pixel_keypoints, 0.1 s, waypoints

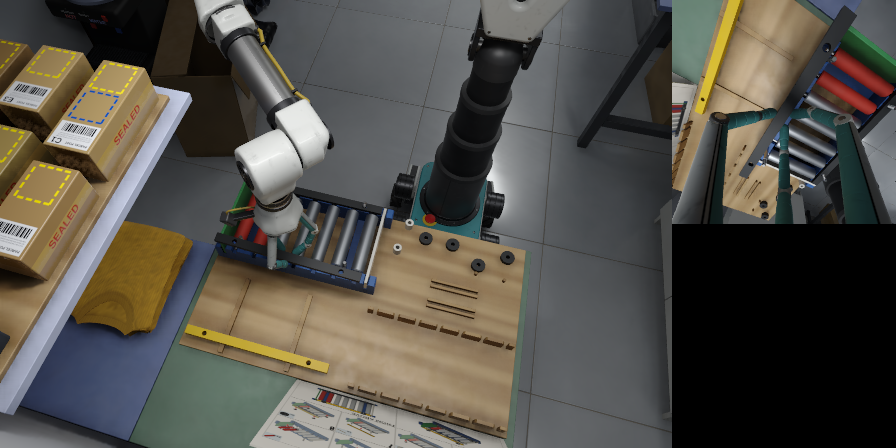R -95 58 953, 2 50 87, 28 -84 47, 21, tips 0 -19 199, 14 8 199, -13 8 199. Base. Camera 1765, -2 -49 -87

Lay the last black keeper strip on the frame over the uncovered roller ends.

R445493503450546507454530499t500505498i500497500m500497500 B500500500
